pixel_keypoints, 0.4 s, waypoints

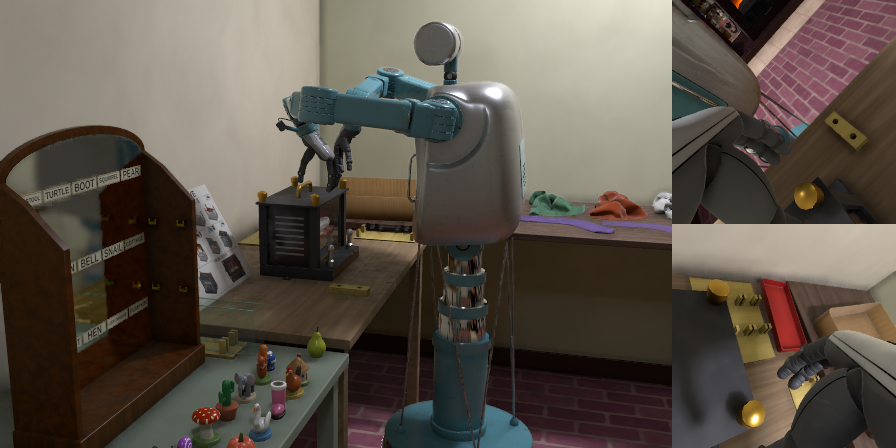R 26 -179 2429, 6 100 2, -32 0 95, 76, tips 15 2 124, 24 92 126, 7 92 126. L -58 -117 2155, -20 94 29, -91 -28 29, 74, tips 15 -2 125, 24 -92 126, 7 -92 126. Base. Camera 644, 0 -98 -22

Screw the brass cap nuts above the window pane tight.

R519336512527390511515394514t500498500i500502500m500502500 L492355468467411469501426467t500502500i500497500m500498500
